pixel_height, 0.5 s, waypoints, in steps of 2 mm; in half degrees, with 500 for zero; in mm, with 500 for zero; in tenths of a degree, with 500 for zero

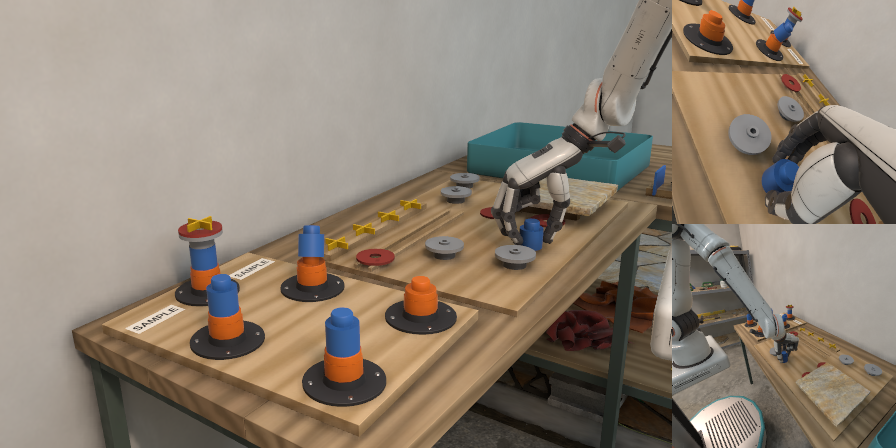R 370 487 1254, 0 100 0, -100 0 9, 38, tips 21 35 177, 34 93 178, 9 96 178, -14 59 81, -31 59 73. Base. Camera 1355, -1 34 94, 100 4 0

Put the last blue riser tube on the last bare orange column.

R513208466500516500485t501512498i499494499m500496498r499502499l500500500 B500500500
